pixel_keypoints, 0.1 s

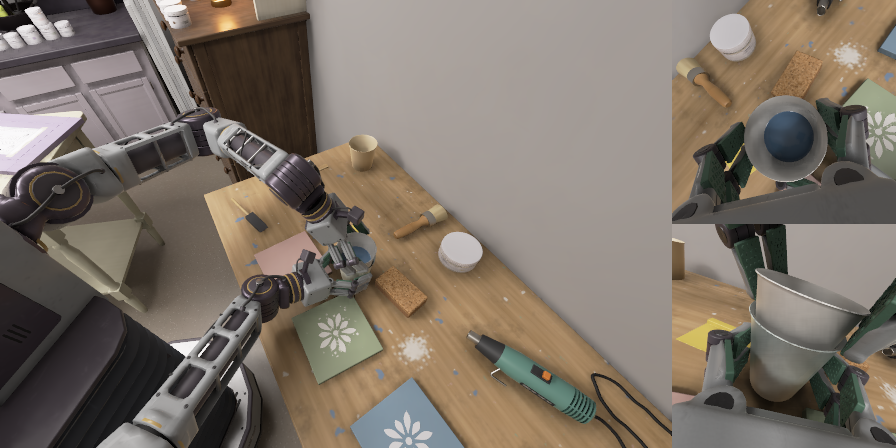R 44 103 726, 85 -21 48, 48 67 -57, 81. L 47 58 674, 53 57 63, -10 77 -63, 87. Camera 672, -2 -63 -78

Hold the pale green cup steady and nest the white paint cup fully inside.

R473586500504534511532595488 L492493503519578492521504514
